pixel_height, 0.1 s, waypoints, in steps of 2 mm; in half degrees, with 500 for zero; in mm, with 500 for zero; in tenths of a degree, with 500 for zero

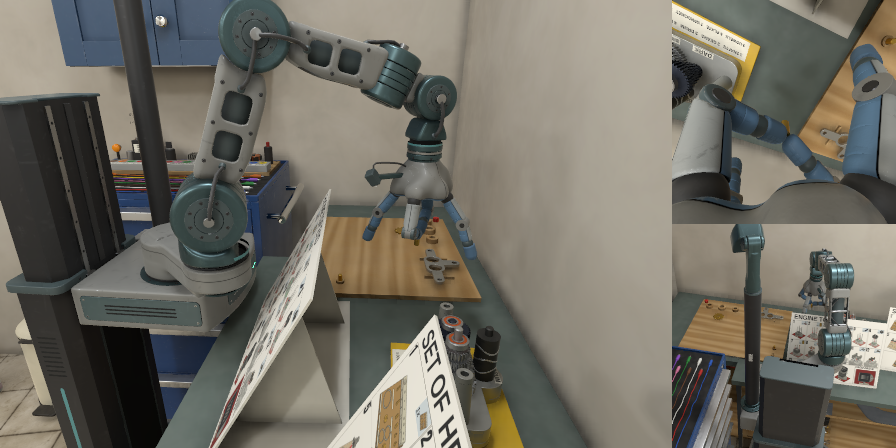R 151 305 697, 0 100 0, 43 0 90, 1, tips 0 -10 128, 98 0 156, 0 11 128, -97 0 156. Base. Camera 1292, 0 36 93, 100 0 0

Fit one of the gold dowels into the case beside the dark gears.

R435272480500495499499t500505495i500500500m500490491r500500500 B500500500
